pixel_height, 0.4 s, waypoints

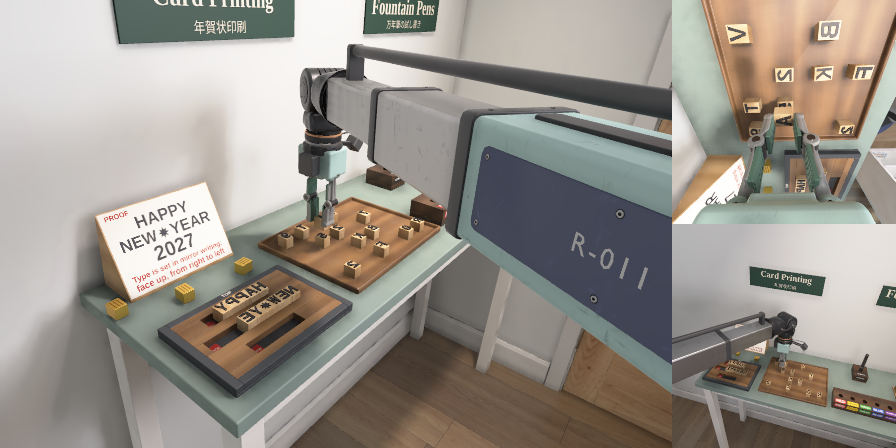R -12 363 764, 0 100 0, 80 0 -60, 23. Base. Camera 434, 2 44 90, 100 -5 0

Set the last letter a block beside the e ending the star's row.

R277254071499502500477 B500500500
